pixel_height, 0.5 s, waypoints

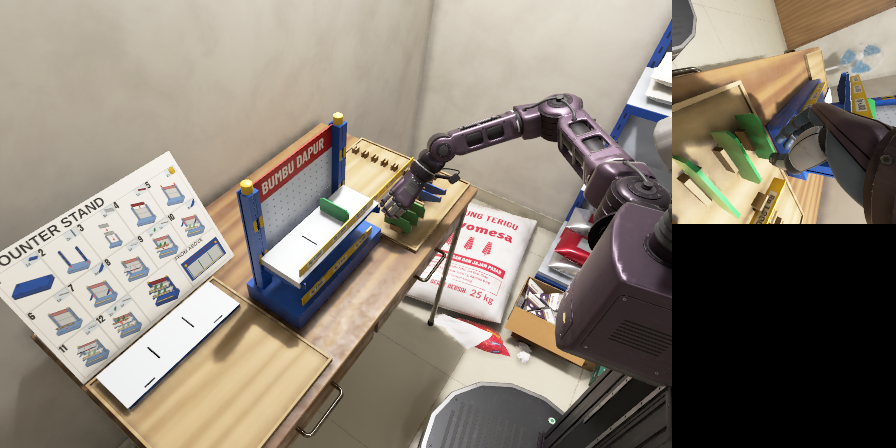R 154 802 827, -36 89 27, -48 7 -88, 14, tips 13 26 104, 18 53 106, 3 53 105, -11 53 102, -23 55 92. Base. Camera 873, 0 72 70, 100 0 0

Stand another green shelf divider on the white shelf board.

R392218043500500500499t500500500i500500500m500499500r500500500l500500500 B500500500
